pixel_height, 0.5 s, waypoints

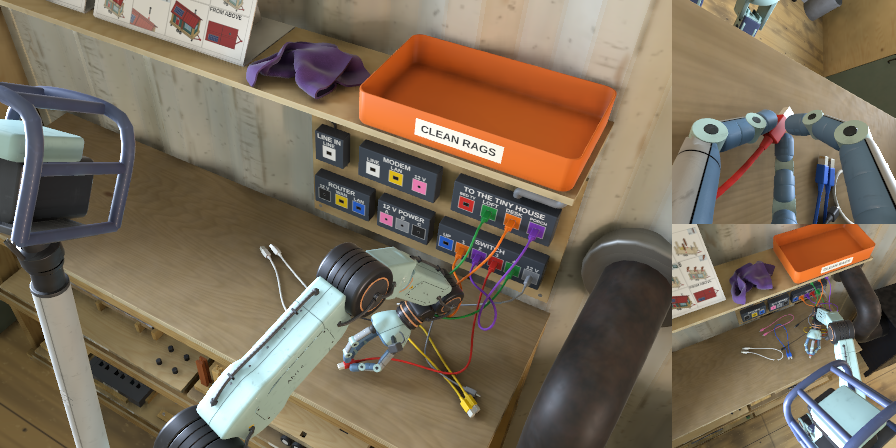R 29 1254 859, -77 56 -31, -56 -36 74, 11, tips 0 -15 146, 9 5 143, -13 8 146. Base. Camera 1298, 0 70 72, 100 0 0

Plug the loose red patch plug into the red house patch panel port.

R367331106514547482489t500505498i499499500m505495497
